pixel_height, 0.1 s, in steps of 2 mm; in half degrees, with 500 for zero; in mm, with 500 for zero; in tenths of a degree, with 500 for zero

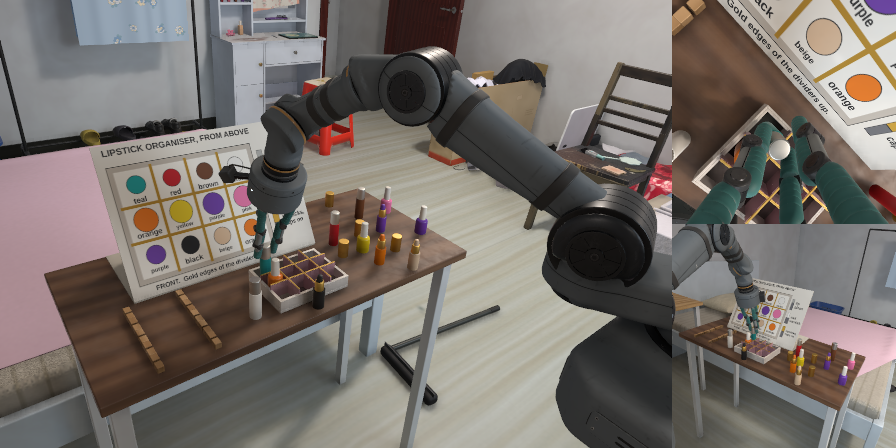R -112 528 844, -18 95 26, -57 -32 76, 24. Base. Camera 1375, 3 48 87, 100 -6 0

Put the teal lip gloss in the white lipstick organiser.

R263245423500500500514 B500500500
